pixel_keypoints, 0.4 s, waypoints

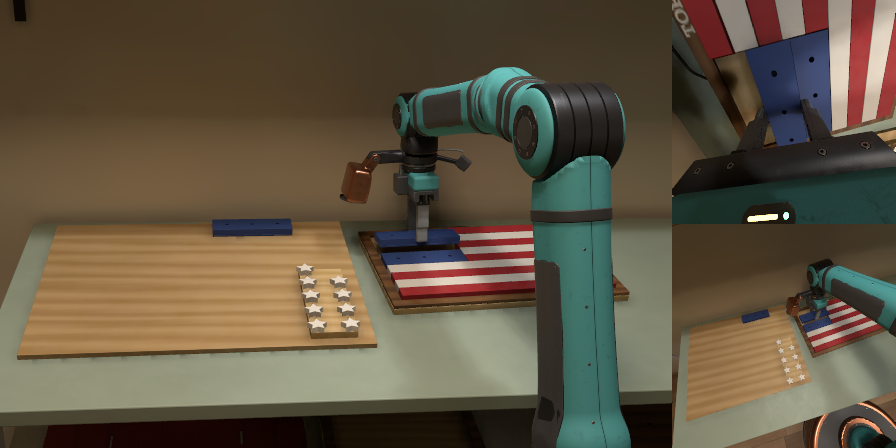R 155 13 1782, 1 96 30, 19 29 -94, 47. Camera 823, 5 -90 -43

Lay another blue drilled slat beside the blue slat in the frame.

R582429502577513499586527503
